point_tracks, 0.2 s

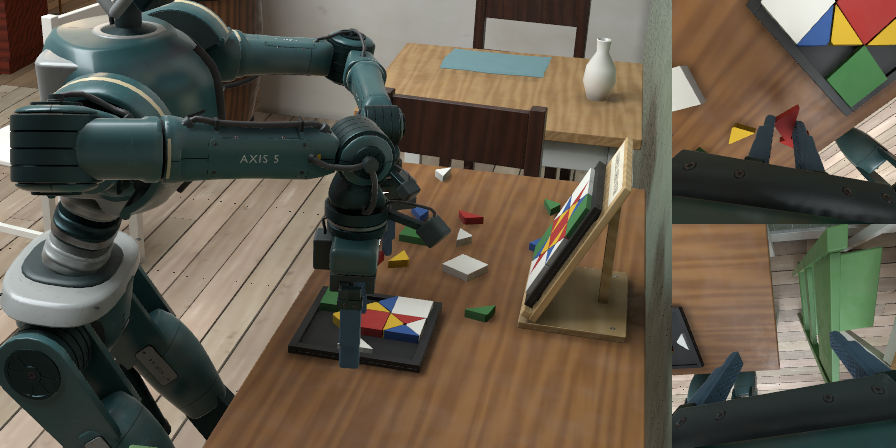R 20 115 1197, -2 91 41, -9 41 -91, 110. L 66 39 1745, -2 91 42, -96 11 -27, 24. Base. Camera 818, 2 -91 -41
0: (356.0, 228.5, 1.147)
1: (357.0, 299.6, 1.256)
2: (348.0, 358.0, 1.138)
10: (378.2, 177.9, 1.695)
11: (362.8, 248.5, 1.739)
12: (388.6, 245.4, 1.751)
base: (0.000, 0.000, 0.000)

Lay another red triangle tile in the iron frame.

0: (355.8, 228.6, 1.147)
1: (356.8, 299.6, 1.256)
2: (347.9, 358.1, 1.137)
10: (372.5, 192.9, 1.642)
11: (357.6, 263.4, 1.692)
12: (382.8, 264.1, 1.691)
